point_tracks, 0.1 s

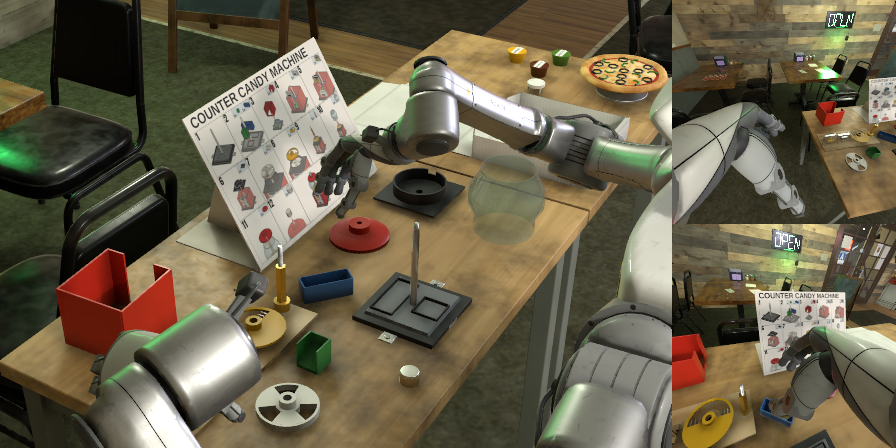R -5 -43 1703, -46 80 38, -35 -56 75, 51, tips 13 17 134, 25 84 135, 6 85 135, -11 86 131. L -152 162 1049, 22 44 87, 91 21 -34, 104, tips 9 10 133, 25 -112 135, 6 -113 135, -11 -113 131. Base. Camera 1092, 0 -84 -54
0: (367.2, 133.4, 1.657)
1: (340.0, 208.4, 1.676)
2: (324.3, 184.2, 1.729)
3: (0.013, 0.017, 0.134)
4: (0.025, 0.084, 0.135)
5: (0.006, 0.085, 0.135)
6: (-0.011, 0.086, 0.131)
10: (133.1, 345.7, 0.945)
11: (235.9, 404.2, 1.028)
12: (127.4, 370.6, 1.071)
13: (0.009, 0.010, 0.133)
14: (0.025, -0.112, 0.135)
15: (0.006, -0.113, 0.135)
16: (-0.011, -0.113, 0.131)
base: (0.000, 0.000, 0.000)

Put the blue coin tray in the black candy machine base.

0: (356.2, 152.9, 1.688)
1: (341.1, 228.6, 1.714)
2: (326.4, 205.6, 1.770)
3: (0.013, 0.017, 0.133)
4: (0.025, 0.085, 0.135)
6: (-0.011, 0.085, 0.131)
10: (132.4, 346.4, 0.945)
11: (235.1, 404.6, 1.028)
12: (126.5, 370.8, 1.070)
